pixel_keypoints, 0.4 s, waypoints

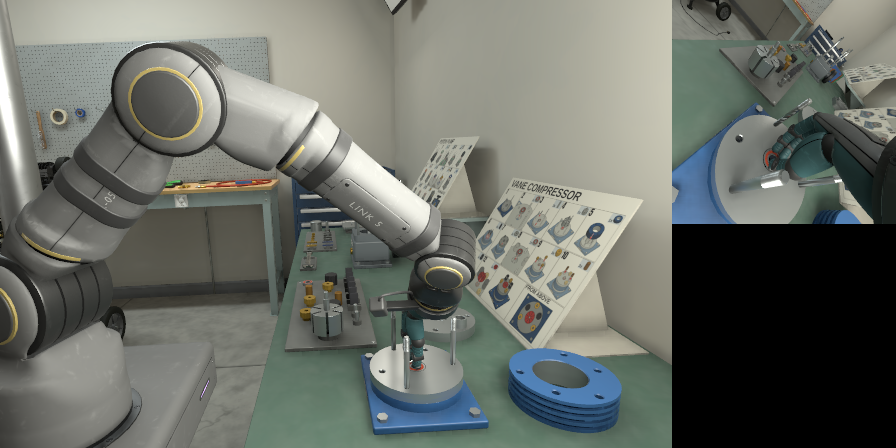R 118 197 581, 4 98 20, 0 -20 98, 7, tips 12 29 105, 20 49 105, 5 49 105. Base. Camera 368, -4 -98 -20

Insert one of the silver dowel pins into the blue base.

R578577498580700494575683502t500500500i500500500m500501500 B500500500
